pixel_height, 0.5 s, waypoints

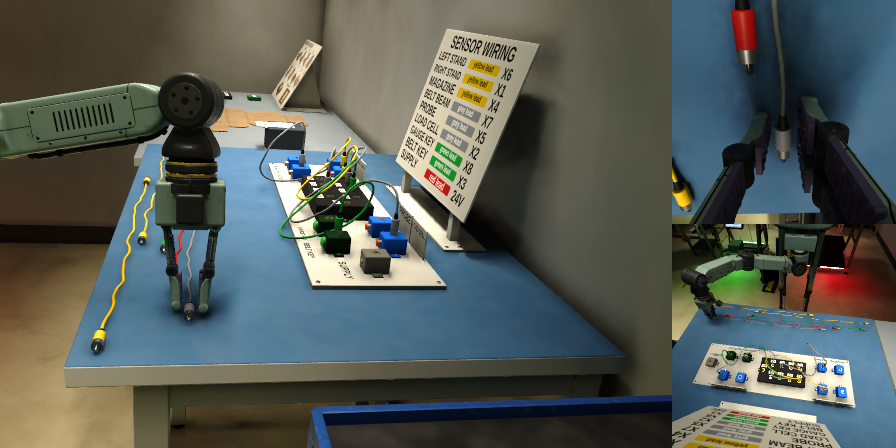R -156 375 777, 4 99 -17, 99 -1 17, 20. Base. Camera 397, 3 32 95, 100 -9 0

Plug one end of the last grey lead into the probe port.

R189294022500500500480 B500500500
